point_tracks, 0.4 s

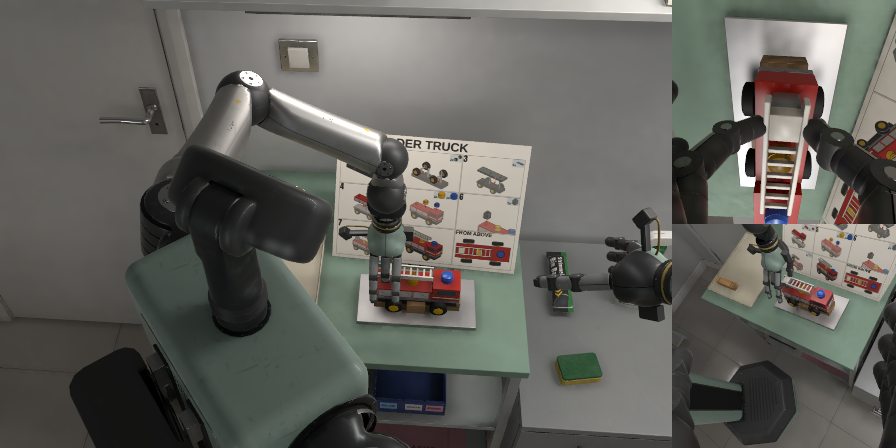R 365 67 1142, -49 -6 87, 86 -23 47, 126, tips 0 -75 145, 23 74 147, 0 74 147, -23 74 147. L 108 92 1634, 5 65 76, 11 -76 64, 24, tips 0 22 144, 23 -77 145, 0 -19 146, -23 -78 145. Base. Camera 1443, -3 -64 -77
0: (649.5, 278.0, 1.038)
1: (545.3, 280.8, 1.108)
2: (615.0, 255.8, 1.176)
3: (0.000, -0.075, 0.145)
4: (0.023, 0.074, 0.147)
5: (0.000, 0.074, 0.147)
6: (-0.023, 0.074, 0.147)
10: (385.8, 230.4, 1.542)
11: (386.7, 258.3, 1.648)
12: (385.2, 274.8, 1.620)
13: (0.000, 0.022, 0.144)
14: (0.023, -0.077, 0.145)
15: (0.000, -0.019, 0.146)
16: (-0.023, -0.078, 0.145)
base: (0.000, 0.000, 0.000)

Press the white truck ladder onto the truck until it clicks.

0: (649.4, 278.1, 1.038)
1: (545.2, 280.9, 1.109)
2: (614.9, 255.8, 1.176)
10: (385.6, 231.0, 1.544)
11: (386.6, 257.9, 1.651)
12: (384.9, 276.2, 1.620)
13: (0.000, 0.025, 0.145)
15: (0.000, -0.023, 0.146)
